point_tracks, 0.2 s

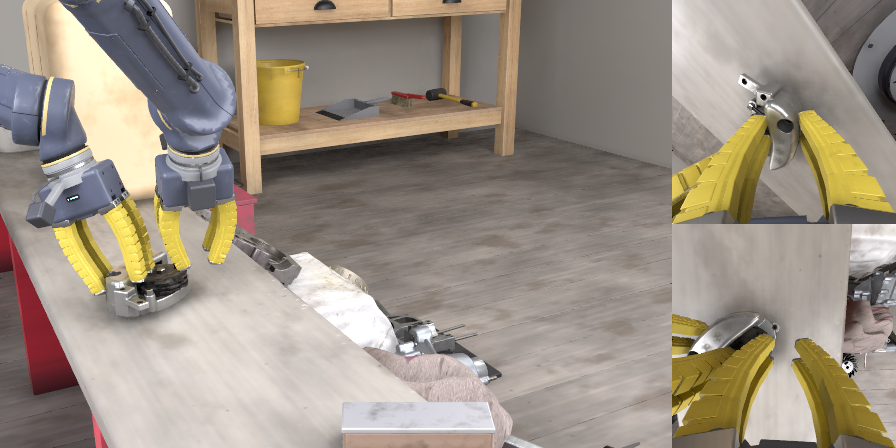R -190 43 1132, -7 81 58, 93 -16 34, 24. L -280 73 1095, 35 90 28, -93 28 25, 36. Camera 441, -2 -95 -31
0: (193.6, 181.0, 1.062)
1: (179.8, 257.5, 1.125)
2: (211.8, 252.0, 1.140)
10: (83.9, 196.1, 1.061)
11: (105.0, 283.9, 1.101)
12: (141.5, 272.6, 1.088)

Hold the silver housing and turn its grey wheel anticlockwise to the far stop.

0: (191.0, 179.0, 1.068)
1: (179.1, 255.9, 1.130)
2: (209.5, 249.1, 1.146)
10: (83.2, 197.7, 1.062)
11: (107.8, 284.4, 1.101)
12: (138.1, 274.9, 1.089)
